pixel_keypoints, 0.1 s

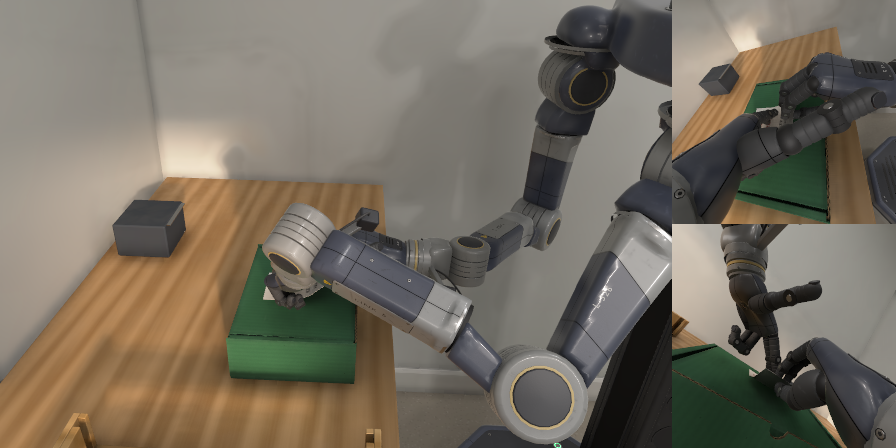R -20 83 883, -83 47 30, -56 -74 -38, 0, tips 14 41 123, 23 55 124, 6 55 125, -10 43 56, -22 42 51. L -27 134 828, 26 80 54, 45 39 -80, 96, tips 123 -11 37, 30 -133 108, 3 -136 116, -9 -33 67, -19 -34 62. Base. Camera 608, 2 -88 -48

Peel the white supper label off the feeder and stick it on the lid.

R549523500492582502482564498t500495500i500505500m500505500r500500499l501499501 L457543504498661502468607499t500500500i500498498m495508505r500500500l500500500 B500500500
